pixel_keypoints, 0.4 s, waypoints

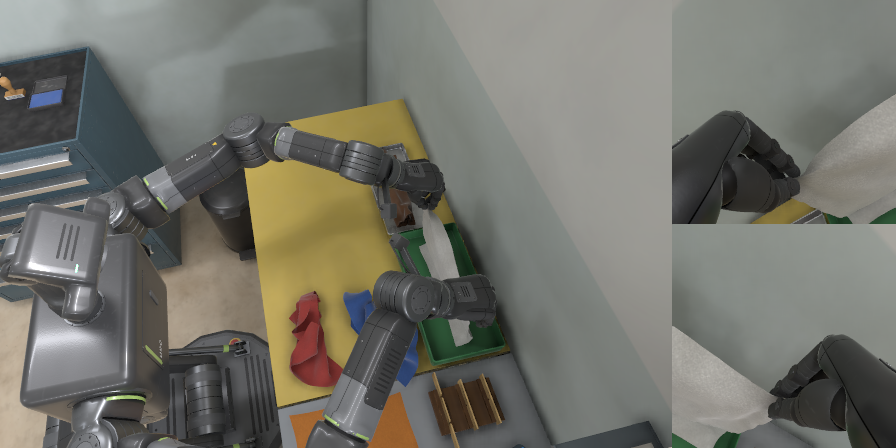R 249 149 815, 27 45 85, 94 -32 -13, 0, tips 15 40 126, 21 53 126, 3 49 127, -12 47 122, -28 49 109. L 200 -44 945, 27 45 85, -94 32 12, 0, tips 15 -40 125, 22 -52 126, 4 -51 125, -12 -47 121, -27 -48 110. Base. Camera 1037, -6 -51 -86

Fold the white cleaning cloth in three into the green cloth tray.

R630585500625620500636615500t502523492i499489496m501494497r500501499l500500500 L584423500585470500594466500t502482493i499510496m500504498r500499500l500500500 B500500500
